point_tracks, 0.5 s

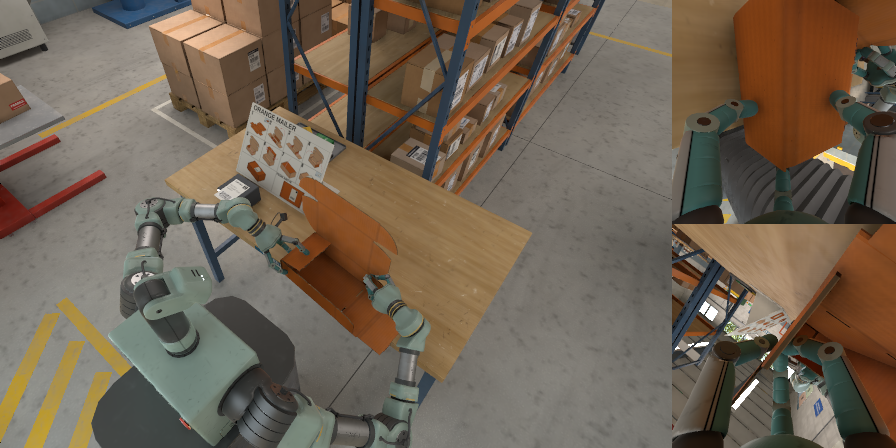R 104 176 1266, -46 -45 77, -85 47 -23, 3, tips 0 -17 146, 6 -1 140, -5 -2 139. L -146 118 1320, 66 65 38, 72 -41 -55, 86, tips 0 64 147, 36 -21 146, -40 -25 149. Base. Camera 1952, 1 -64 -76
0: (388.3, 300.2, 1.174)
1: (370.2, 276.0, 1.268)
2: (364.4, 279.6, 1.263)
3: (0.000, -0.017, 0.146)
4: (0.006, -0.001, 0.140)
5: (-0.005, -0.002, 0.139)
10: (265.6, 235.2, 1.275)
11: (302.2, 252.2, 1.291)
12: (281.2, 263.7, 1.349)
13: (0.000, 0.064, 0.147)
14: (0.036, -0.021, 0.146)
15: (-0.040, -0.025, 0.149)
base: (0.000, 0.000, 0.000)

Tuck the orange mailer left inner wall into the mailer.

0: (388.2, 299.9, 1.175)
1: (370.0, 275.8, 1.269)
2: (364.2, 279.3, 1.264)
3: (0.000, -0.011, 0.144)
4: (-0.007, -0.004, 0.132)
5: (0.007, -0.004, 0.131)
10: (279.0, 237.5, 1.256)
11: (307.3, 260.7, 1.312)
12: (280.8, 262.7, 1.350)
13: (0.000, 0.059, 0.147)
15: (-0.039, -0.025, 0.149)
